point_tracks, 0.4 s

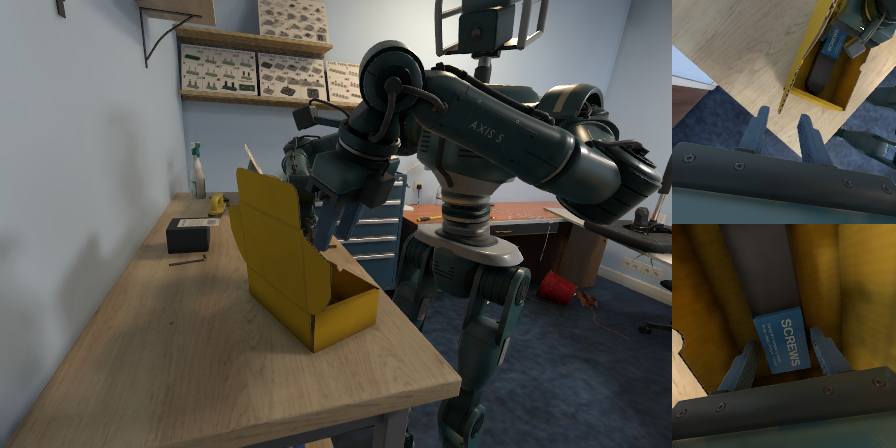R -83 130 734, -5 96 28, -77 14 -62, 62. L -3 15 447, -27 78 56, 66 -27 70, 36. Base. Camera 1267, 5 -95 -29
0: (298.9, 230.0, 0.700)
1: (313.0, 276.5, 0.760)
2: (281.9, 285.8, 0.708)
10: (361.0, 155.2, 0.379)
11: (346.0, 228.3, 0.466)
12: (318.8, 240.5, 0.427)
base: (0.000, 0.000, 0.000)

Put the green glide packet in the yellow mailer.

0: (298.4, 199.7, 0.695)
1: (315.0, 248.0, 0.761)
2: (278.5, 257.4, 0.697)
10: (360.9, 155.4, 0.379)
11: (345.9, 228.4, 0.466)
12: (318.7, 240.7, 0.427)
